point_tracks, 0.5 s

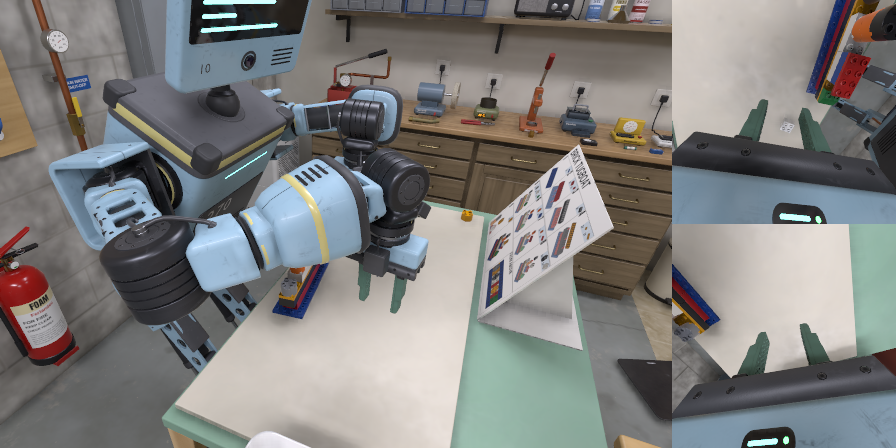R 71 119 623, -4 86 51, 87 28 -41, 44. L 43 -17 825, -3 86 52, -96 -17 23, 44. Base. Camera 571, 3 -85 -52
0: (386.7, 234.2, 0.562)
1: (361.1, 289.8, 0.636)
2: (397.5, 304.1, 0.610)
10: (358.6, 162.7, 0.763)
11: (340.4, 212.7, 0.832)
12: (369.7, 217.8, 0.817)
base: (0.000, 0.000, 0.000)

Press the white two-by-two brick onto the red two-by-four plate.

0: (385.7, 232.0, 0.571)
1: (360.5, 287.0, 0.646)
2: (396.4, 301.0, 0.619)
10: (400.8, 161.2, 0.837)
11: (381.0, 207.6, 0.905)
12: (408.7, 211.6, 0.892)
